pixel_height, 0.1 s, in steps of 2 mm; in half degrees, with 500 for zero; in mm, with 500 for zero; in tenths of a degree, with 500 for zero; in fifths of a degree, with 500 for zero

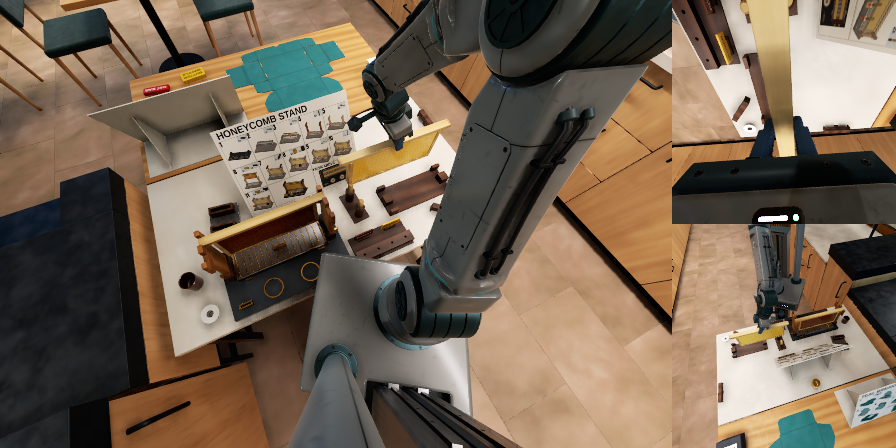R 163 532 483, 31 94 14, -41 0 91, 24. Base. Head 8 66. Camera 1599, 0 91 41, 100 0 0

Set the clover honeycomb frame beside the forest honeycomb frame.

R378135547501500500491 B500500500 E499499
